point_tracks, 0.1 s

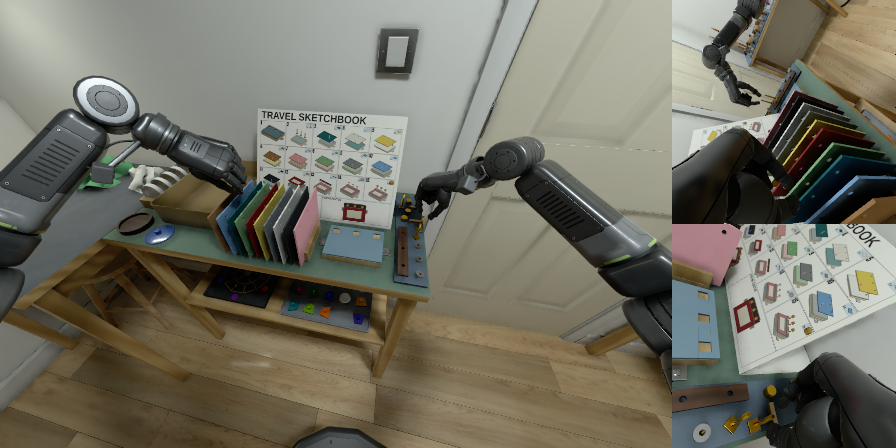R 236 -32 588, -2 70 71, -62 -57 55, 8, tips 15 30 125, 15 62 125, 6 44 75, -10 41 66, -21 39 59. L -229 -79 503, 10 38 92, -98 -13 16, 1, tips 15 -35 124, 16 -58 126, 6 -43 75, -10 -40 66, -22 -39 60. Base. Head 4 33. Camera 1259, -1 -73 -68
0: (441.1, 171.0, 0.503)
1: (429.4, 213.5, 0.581)
2: (420.6, 207.9, 0.596)
3: (0.015, 0.030, 0.125)
4: (0.015, 0.062, 0.125)
5: (0.006, 0.044, 0.075)
6: (-0.010, 0.041, 0.066)
7: (-0.021, 0.039, 0.059)
10: (197.3, 152.5, 0.393)
11: (228.7, 187.6, 0.505)
12: (237.0, 188.5, 0.502)
13: (0.015, -0.035, 0.124)
14: (0.016, -0.058, 0.126)
15: (0.006, -0.043, 0.075)
16: (-0.010, -0.040, 0.066)
17: (-0.022, -0.039, 0.060)
base: (0.000, 0.000, 0.000)
head: (0.068, 0.571)

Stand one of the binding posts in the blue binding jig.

0: (437.8, 179.8, 0.519)
1: (426.9, 219.9, 0.597)
2: (418.3, 214.2, 0.612)
3: (0.015, 0.031, 0.125)
4: (0.015, 0.063, 0.126)
5: (0.006, 0.044, 0.074)
10: (197.2, 152.4, 0.392)
11: (228.6, 187.5, 0.505)
12: (237.0, 188.5, 0.501)
14: (0.016, -0.059, 0.126)
17: (-0.021, -0.039, 0.060)
